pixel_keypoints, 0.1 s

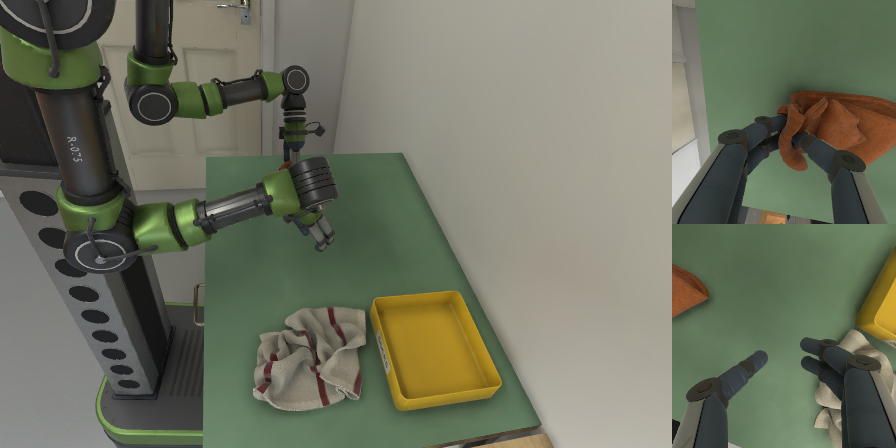R -50 27 939, 17 59 79, 70 49 -52, 35, tips 0 -27 146, 12 26 146, -12 26 146. L -127 -169 1224, -14 64 75, 24 76 -60, 0, tips 0 13 145, 12 -4 147, -12 -5 147. Base. Camera 1664, 12 -70 -70

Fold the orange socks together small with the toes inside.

R464466500467507502486527498t500500500i500500500m500500500 L463365448458410467458404461t500469481i500526484m500526485 B500500500
